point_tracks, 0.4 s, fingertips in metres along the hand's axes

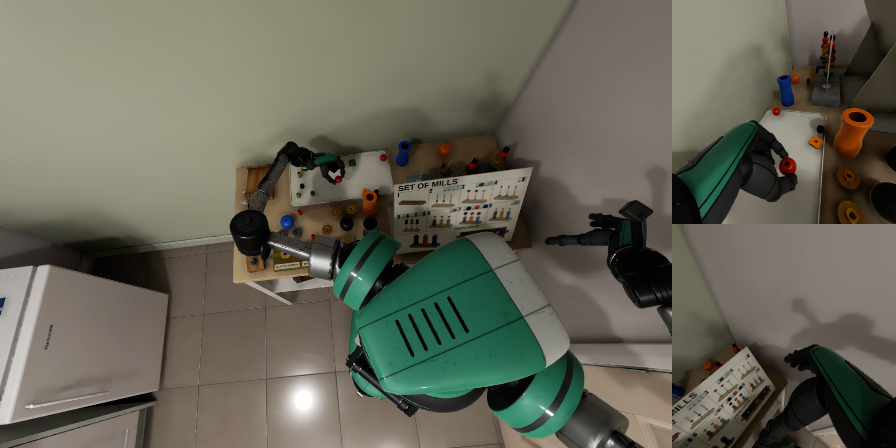R 488 12 628, -24 -10 96, 91 -37 19, 96, tips 15 -12 123, 21 106 124, 4 106 125, -13 107 122, -28 104 102. L 7 -170 1132, 40 62 68, -75 64 -15, 12, tips 15 -27 124, 15 -66 125, 7 -44 70, -10 -40 62, -21 -39 56. Base. Camera 1070, -9 -36 -93
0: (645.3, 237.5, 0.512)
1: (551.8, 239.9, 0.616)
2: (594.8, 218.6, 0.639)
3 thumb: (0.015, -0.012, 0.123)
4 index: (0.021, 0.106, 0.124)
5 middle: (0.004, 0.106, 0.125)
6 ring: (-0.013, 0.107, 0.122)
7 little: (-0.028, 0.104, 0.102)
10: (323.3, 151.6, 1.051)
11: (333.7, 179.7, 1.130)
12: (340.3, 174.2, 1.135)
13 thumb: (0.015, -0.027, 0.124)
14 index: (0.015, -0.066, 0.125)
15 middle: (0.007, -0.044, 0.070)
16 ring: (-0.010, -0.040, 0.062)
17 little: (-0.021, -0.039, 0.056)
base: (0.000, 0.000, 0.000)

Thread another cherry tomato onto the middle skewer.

0: (645.4, 237.3, 0.512)
1: (551.9, 239.7, 0.617)
2: (594.9, 218.4, 0.639)
10: (348.9, 138.9, 0.999)
11: (358.3, 167.8, 1.082)
12: (362.8, 164.6, 1.084)
13 thumb: (0.015, -0.032, 0.123)
14 index: (0.015, -0.061, 0.124)
15 middle: (0.007, -0.044, 0.068)
16 ring: (-0.010, -0.041, 0.061)
17 little: (-0.021, -0.040, 0.055)
